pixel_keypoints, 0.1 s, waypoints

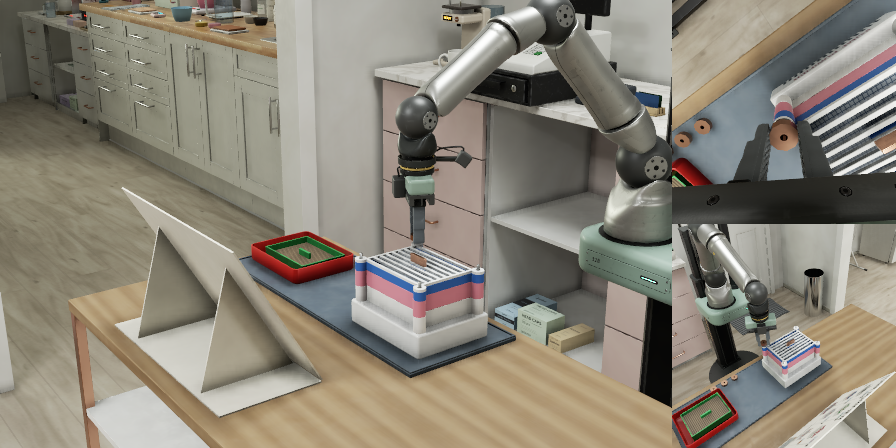R 153 19 1820, 3 95 32, 8 32 -94, 24. Base. Camera 771, -2 -94 -33

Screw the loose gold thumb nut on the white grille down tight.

R579422500581511493579516507 B500500500
